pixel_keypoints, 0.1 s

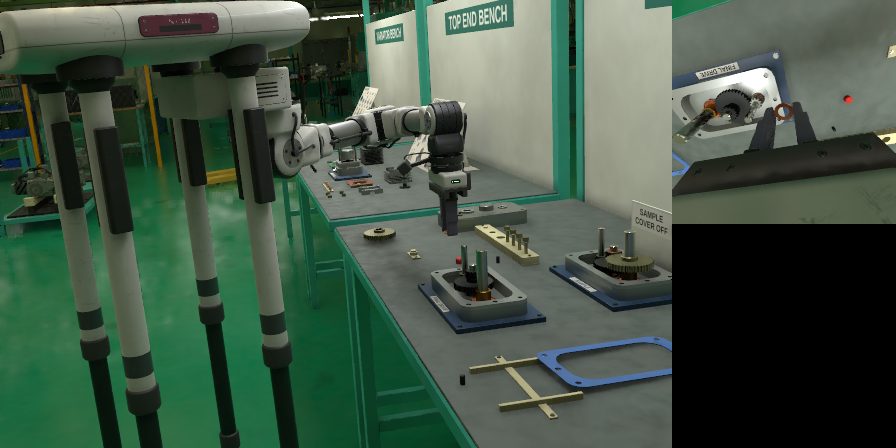R 233 8 1438, 9 97 24, -15 -22 96, 25. Base. Camera 1309, -9 -97 -23

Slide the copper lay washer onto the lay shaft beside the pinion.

R618414463623505471619502456 B500500500
